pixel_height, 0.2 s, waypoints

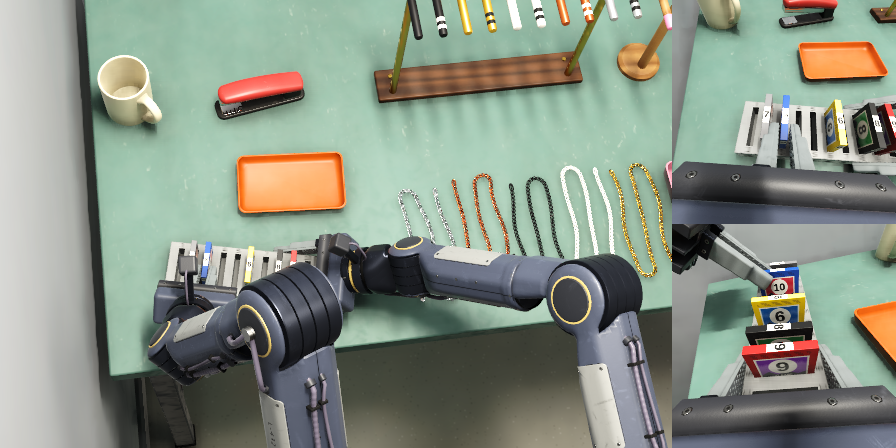R -2 1605 577, -87 49 8, 9 0 100, 77. L -114 1559 565, 6 68 73, 100 1 -9, 12. Camera 1624, 5 92 38, 100 -5 0

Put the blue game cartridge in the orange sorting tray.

R279278018500500500523 L203274065501500499488
